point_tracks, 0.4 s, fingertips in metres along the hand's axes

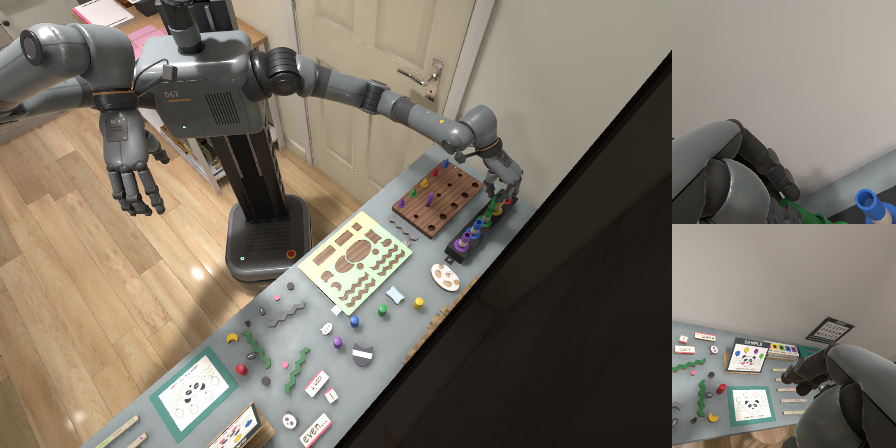R -331 -78 653, 3 53 85, 8 85 -53, 96, tips 17 -13 122, 29 106 123, 6 107 125, -18 107 121. L 444 -79 974, 11 58 81, -79 -44 42, 5, tips 17 -36 124, 24 -57 125, 6 -57 125, -13 -41 62. Base. Camera 967, -3 -53 -85
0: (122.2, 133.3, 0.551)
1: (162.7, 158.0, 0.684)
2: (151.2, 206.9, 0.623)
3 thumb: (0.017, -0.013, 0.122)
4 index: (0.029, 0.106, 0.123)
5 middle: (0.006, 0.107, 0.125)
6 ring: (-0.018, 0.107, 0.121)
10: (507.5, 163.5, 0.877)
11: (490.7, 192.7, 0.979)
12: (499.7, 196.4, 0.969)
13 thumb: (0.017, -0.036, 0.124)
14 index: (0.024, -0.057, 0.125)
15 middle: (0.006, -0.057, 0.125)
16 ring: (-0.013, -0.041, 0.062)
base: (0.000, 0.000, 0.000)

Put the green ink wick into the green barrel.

0: (122.6, 133.6, 0.551)
1: (163.0, 158.1, 0.684)
2: (151.5, 207.1, 0.623)
10: (509.9, 166.7, 0.880)
11: (491.9, 195.1, 0.982)
12: (498.9, 198.1, 0.975)
13 thumb: (0.018, -0.042, 0.123)
14 index: (0.024, -0.055, 0.125)
15 middle: (0.006, -0.054, 0.124)
16 ring: (-0.013, -0.040, 0.062)
